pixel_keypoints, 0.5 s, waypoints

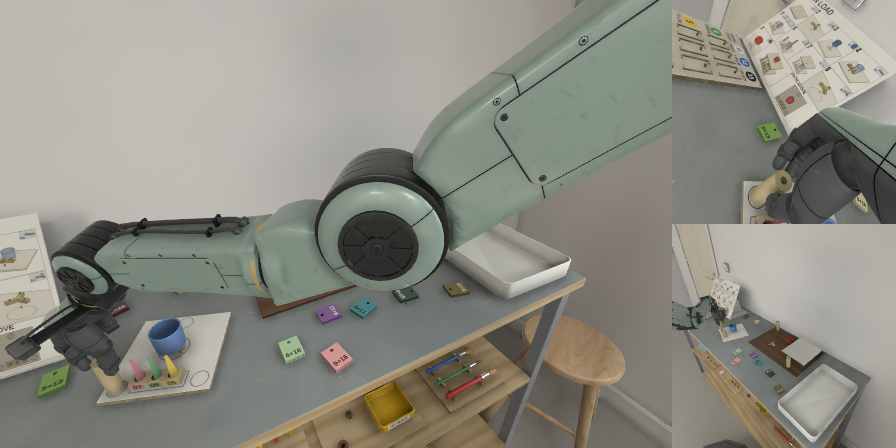R -395 230 502, 3 88 48, -91 -17 37, 29, tips 19 32 149, 31 80 150, 8 80 150, -14 50 72. Base. Camera 500, -5 -89 -46

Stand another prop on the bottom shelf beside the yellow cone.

R215580444259675451243663449t500500500i500500500m500500500r501499507
